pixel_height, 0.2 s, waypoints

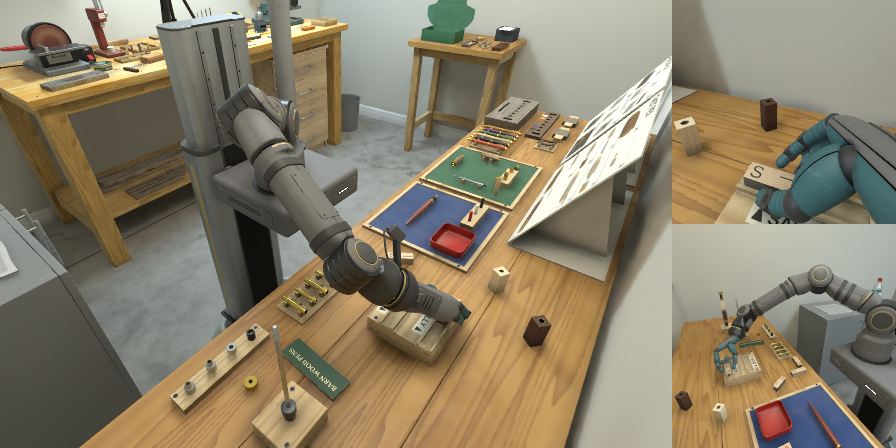R 185 498 428, 43 74 51, 77 0 -64, 15, tips 13 20 104, 13 59 105, 5 37 62. Base. Camera 552, -1 60 80, 100 1 0

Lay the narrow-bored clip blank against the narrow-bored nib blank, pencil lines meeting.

R451296079500500500501t500500500i500499500m500500499 B500500500
